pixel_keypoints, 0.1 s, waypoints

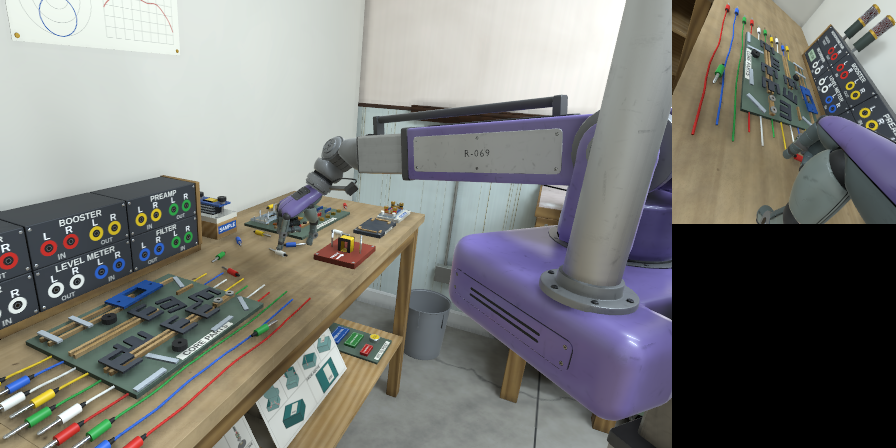R -96 44 1015, -8 91 40, -86 14 -49, 36, tips 15 10 122, 15 86 123, 6 36 87, -8 32 78, -18 32 70. Base. Camera 466, 5 -95 -32

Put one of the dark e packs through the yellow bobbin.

R425471404437546407413546424t500500500i500499500m500500500r500500499l500500500 B500500500
